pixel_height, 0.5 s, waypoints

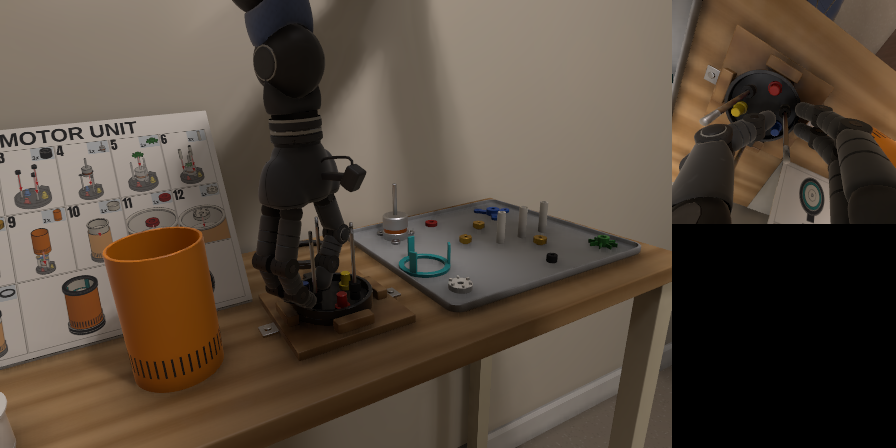R -49 249 506, 0 100 0, -61 0 -79, 24, tips 0 -22 176, 15 24 179, -15 25 179. Base. Camera 307, -2 32 95, 100 7 0

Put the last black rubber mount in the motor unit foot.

R305197168500497500498t500499500i500498499m500497499 B500500500
